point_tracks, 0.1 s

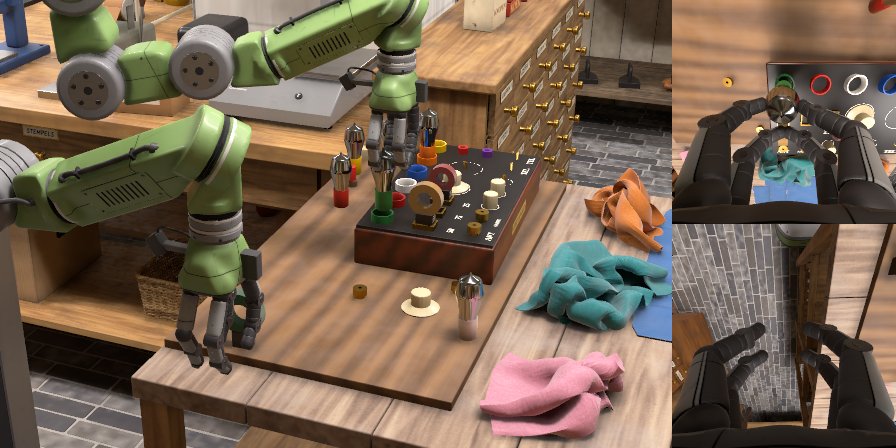R -134 146 1257, 0 90 43, 38 -40 84, 40, tips 18 -28 146, 18 28 146, -18 28 146, -18 -28 146. L 92 -100 1682, 0 90 43, 37 -40 84, 30, tips 17 21 145, 18 -25 146, -18 -3 146, -18 6 145. Base. Camera 821, 0 -90 -43
0: (216.5, 256.0, 1.206)
1: (209.3, 359.5, 1.232)
2: (233.1, 334.5, 1.282)
3: (0.018, -0.028, 0.146)
4: (0.018, 0.028, 0.146)
5: (-0.018, 0.028, 0.146)
6: (-0.018, -0.028, 0.146)
10: (395.0, 86.4, 1.630)
11: (398.4, 153.9, 1.703)
12: (388.2, 165.0, 1.661)
13: (0.017, 0.021, 0.145)
14: (0.018, -0.025, 0.146)
15: (-0.018, -0.003, 0.146)
16: (-0.018, 0.006, 0.145)
base: (0.000, 0.000, 0.000)

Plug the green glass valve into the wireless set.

0: (216.2, 255.9, 1.206)
1: (209.1, 359.5, 1.232)
2: (233.1, 334.3, 1.282)
4: (0.018, 0.028, 0.147)
5: (-0.018, 0.028, 0.147)
6: (-0.018, -0.028, 0.147)
10: (394.7, 86.0, 1.633)
11: (396.3, 155.2, 1.699)
12: (389.1, 162.9, 1.670)
13: (0.019, -0.017, 0.123)
14: (0.019, 0.028, 0.109)
15: (-0.018, 0.044, 0.099)
16: (-0.018, -0.041, 0.101)
